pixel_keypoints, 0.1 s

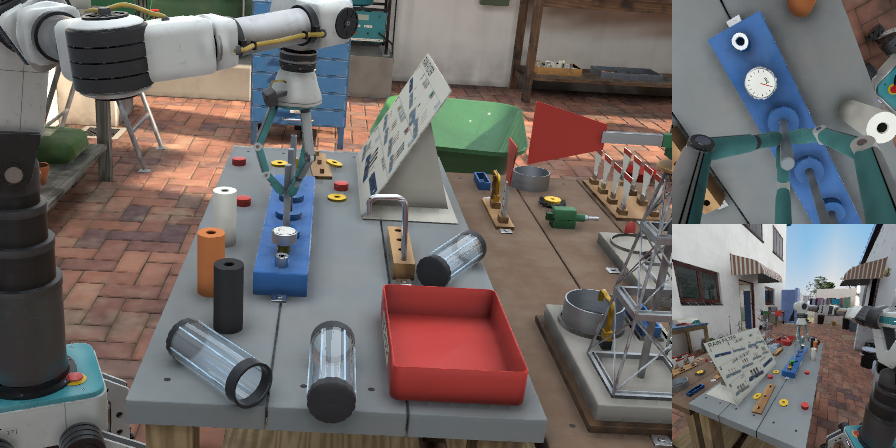R -79 -59 1398, -9 93 36, -55 -35 76, 5, tips 0 -8 197, 10 6 198, -7 3 198. Base. Camera 574, 6 -93 -36

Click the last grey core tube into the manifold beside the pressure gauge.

R457341499459450494445438504t500516494i479487490m523488488 B500500500
